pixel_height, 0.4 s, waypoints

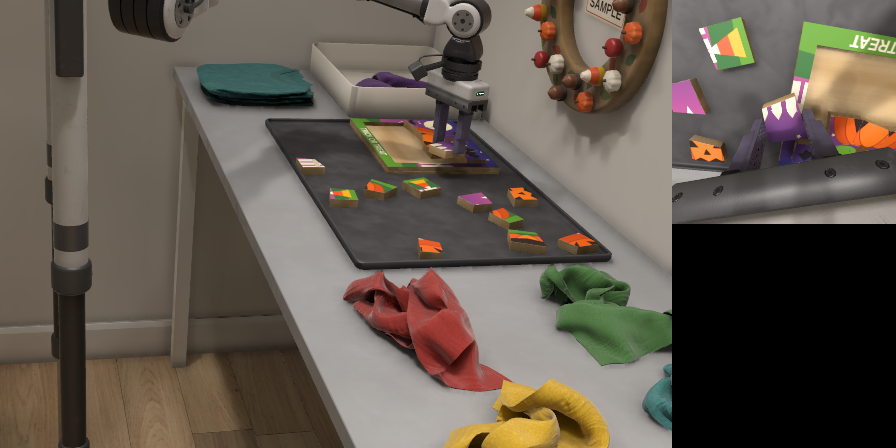R 265 592 1740, 0 100 0, -58 0 81, 44. Base. Camera 663, 4 41 91, 99 -11 0

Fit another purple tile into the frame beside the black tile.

R453140055501530500491
